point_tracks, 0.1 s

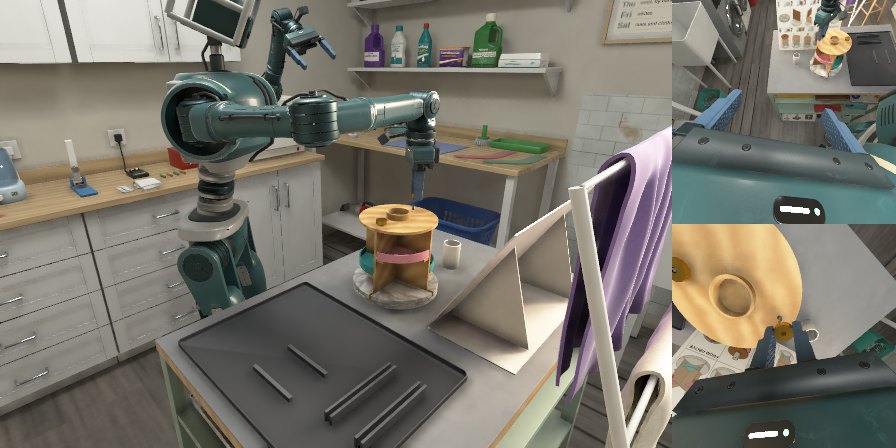R 197 -75 982, 1 93 38, -1 -38 93, 24. L -57 -536 1312, 60 76 -23, -76 47 -45, 110. Base. Camera 532, -1 -93 -37
0: (418.9, 143.1, 0.937)
1: (417.4, 195.0, 0.962)
2: (413.9, 189.5, 1.003)
10: (296.1, 35.0, 1.339)
11: (301.5, 64.9, 1.283)
12: (332.6, 53.6, 1.341)
base: (0.000, 0.000, 0.000)

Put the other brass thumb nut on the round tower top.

0: (418.6, 143.7, 0.936)
1: (416.1, 194.1, 0.972)
2: (414.6, 191.5, 0.991)
10: (296.2, 35.1, 1.339)
11: (301.6, 64.9, 1.283)
12: (332.7, 53.6, 1.341)
